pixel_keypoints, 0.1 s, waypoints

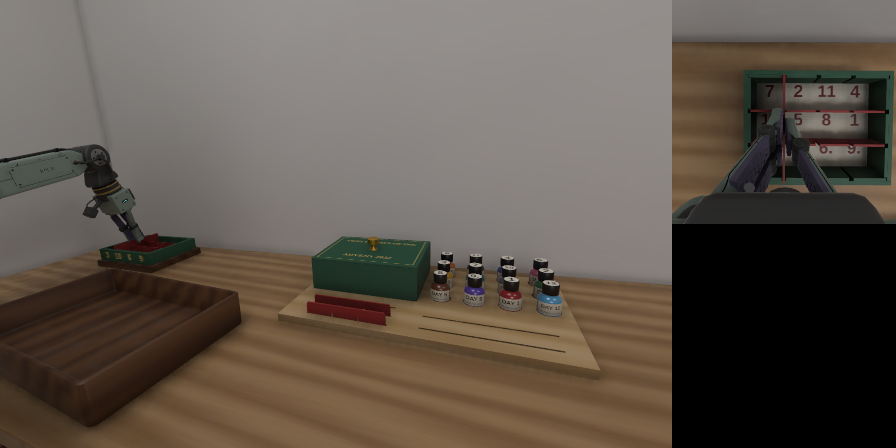R -593 36 975, 19 83 52, 92 4 -39, 2. Base. Camera 293, -6 -97 -23

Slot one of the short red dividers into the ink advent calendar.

R280468502301520500303521504 B499500500
